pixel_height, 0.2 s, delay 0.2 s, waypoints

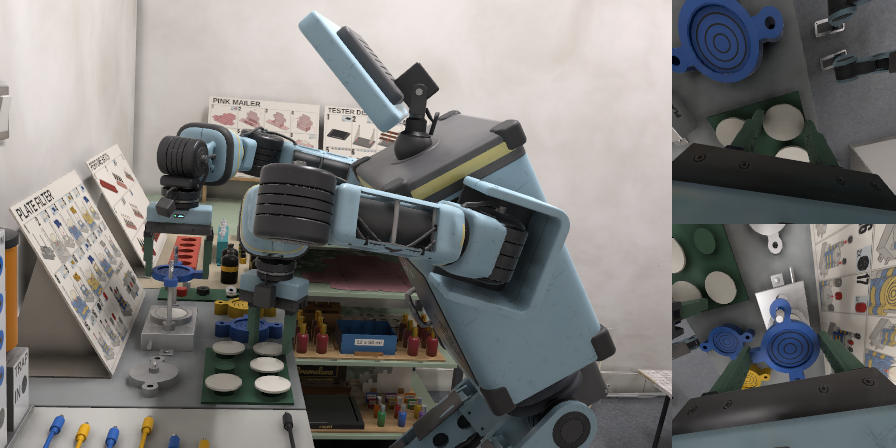R -258 357 1197, -1 100 0, -99 -1 -14, 90. L -76 454 1132, 0 100 0, 93 0 -37, 55. Base. Camera 484, 2 20 98, 100 -9 0

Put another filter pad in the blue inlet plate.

R175305060500498499490 L269341030501499500497 B500500500
